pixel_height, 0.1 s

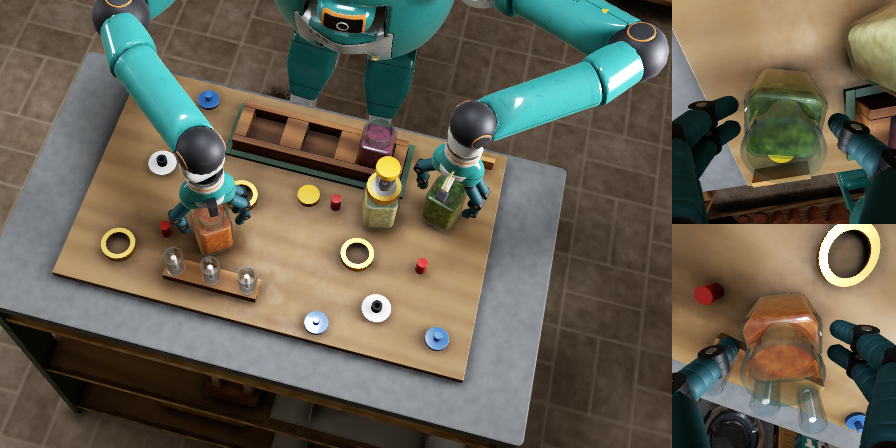R -136 1386 679, 0 100 0, 95 0 32, 76, tips 0 -47 145, 12 46 147, -12 46 147. L 276 1387 740, 0 100 0, -87 0 50, 76, tips 0 47 145, 12 -46 147, -12 -46 147. Base. Camera 1479, 5 90 44, 100 -6 0

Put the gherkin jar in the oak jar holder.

R211219093500500500501t500500500i500500500m500500500 L446194092500500500499t500498500i500502500m500502500 B500500500
